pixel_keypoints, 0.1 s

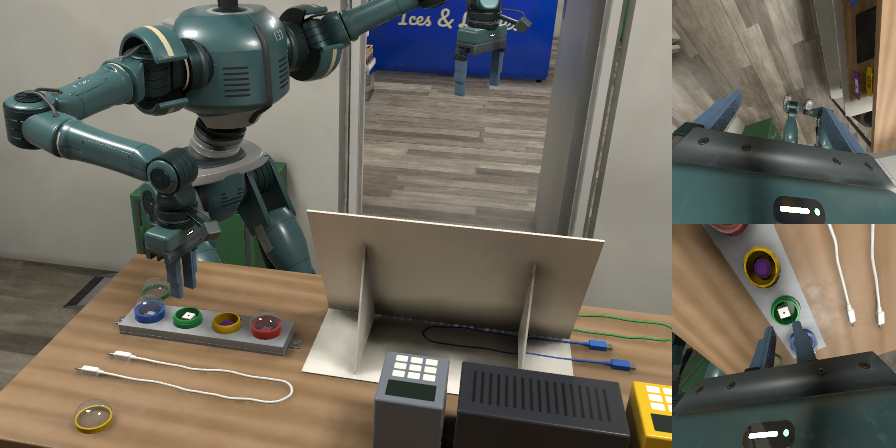R -257 104 1224, -1 90 44, -47 39 -80, 24. L 298 -294 1530, -1 90 43, -73 29 -62, 110. Base. Camera 1492, 1 -90 -43

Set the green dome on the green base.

R344507499358593499341611499 L645205500 B500500500
